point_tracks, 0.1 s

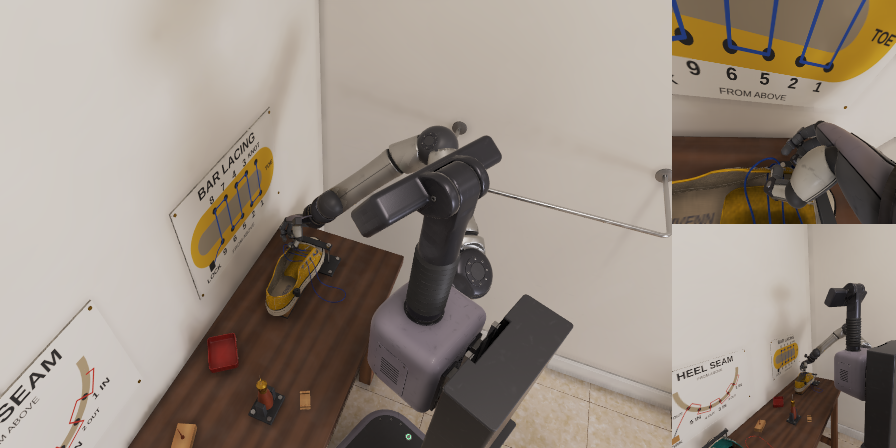R -133 56 1289, -33 87 36, -56 -49 67, 9, tips 14 24 90, 15 55 92, 5 37 63, -8 34 55. Base. Camera 1098, 0 -69 -73
0: (299.5, 204.6, 1.246)
1: (288.6, 246.5, 1.280)
2: (283.5, 241.0, 1.299)
3: (0.014, 0.024, 0.090)
4: (0.015, 0.055, 0.092)
5: (0.005, 0.037, 0.063)
6: (-0.008, 0.034, 0.055)
base: (0.000, 0.000, 0.000)

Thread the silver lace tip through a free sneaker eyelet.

0: (299.3, 205.7, 1.247)
1: (288.3, 247.5, 1.281)
2: (283.1, 242.0, 1.300)
3: (0.014, 0.024, 0.091)
6: (-0.008, 0.034, 0.056)
